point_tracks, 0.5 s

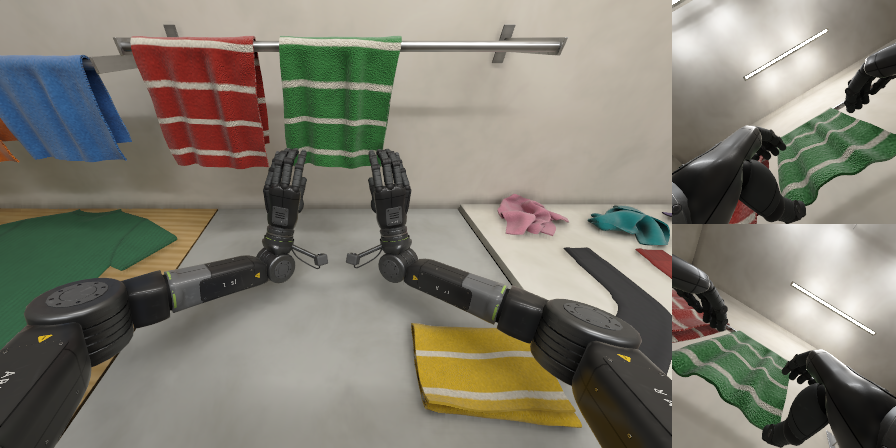R 85 -123 558, -19 -86 47, -5 -47 -88, 75, tips 15 2 124, 21 92 125, 4 91 125, -13 92 122, -28 92 108. L -78 -123 553, 21 -86 47, -5 47 88, 75, tips 15 -2 124, 21 -92 125, 4 -92 125, -13 -92 121, -28 -94 108. Base. Head 0 30. Camera 680, 0 -80 -60
0: (387.8, 213.1, 0.501)
1: (370.8, 181.7, 0.600)
2: (374.2, 153.8, 0.516)
3: (0.015, 0.002, 0.124)
4: (0.021, 0.092, 0.125)
5: (0.004, 0.091, 0.125)
6: (-0.013, 0.092, 0.122)
7: (-0.028, 0.092, 0.108)
10: (284.5, 213.0, 0.496)
11: (302.1, 181.5, 0.595)
12: (298.9, 153.2, 0.511)
13: (0.015, -0.002, 0.124)
14: (0.021, -0.092, 0.125)
15: (0.004, -0.092, 0.125)
16: (-0.013, -0.092, 0.121)
17: (-0.028, -0.094, 0.108)
base: (0.000, 0.000, 0.000)
head: (0.001, 0.520)

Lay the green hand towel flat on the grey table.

0: (383.3, 197.4, 0.547)
1: (368.6, 168.2, 0.641)
2: (371.7, 142.0, 0.555)
7: (-0.028, 0.094, 0.108)
10: (288.7, 197.1, 0.542)
11: (304.1, 168.0, 0.637)
12: (301.4, 141.4, 0.550)
17: (-0.028, -0.093, 0.108)
